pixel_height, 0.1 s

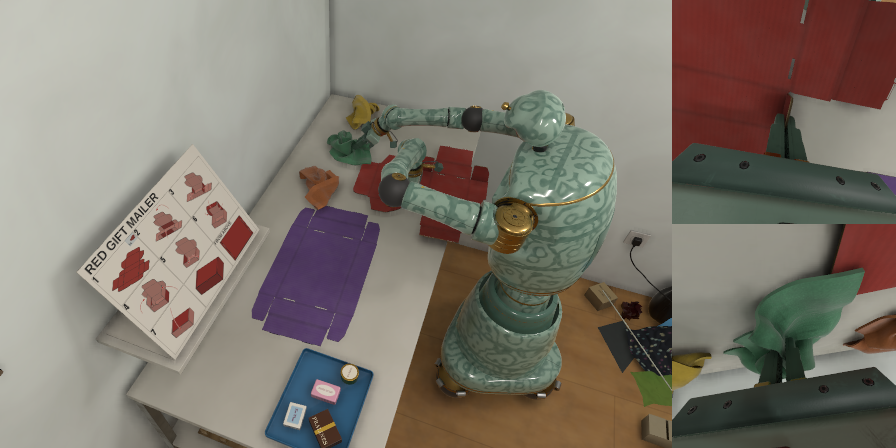R 76 1259 1557, -65 75 14, -22 0 -98, 7. L 272 1242 1244, 14 99 -4, -28 0 -96, 2. Base. Camera 1296, 0 74 67, 100 0 0

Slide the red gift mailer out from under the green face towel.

R355145032500500500498 L410202054501500503498 B500500500
